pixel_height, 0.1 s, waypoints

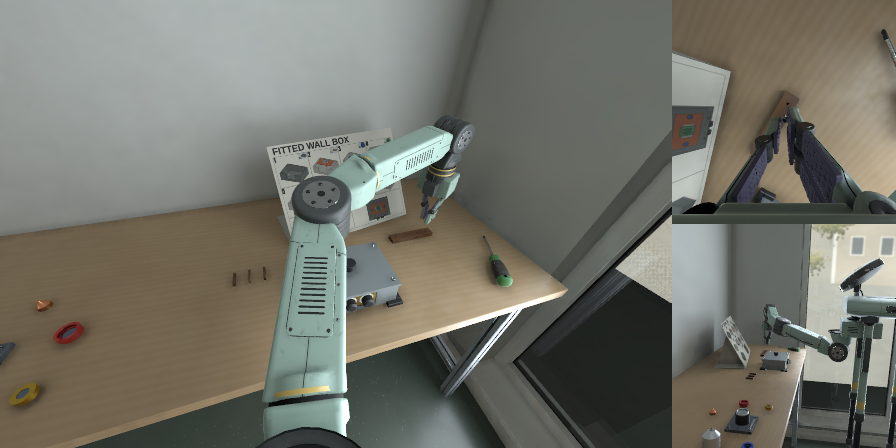R 272 406 577, 5 99 13, 72 6 -69, 8. Base. Head -16 37. Camera 491, 0 61 79, 100 0 0

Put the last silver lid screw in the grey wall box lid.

R411218110523500491492 B500500500 E500500
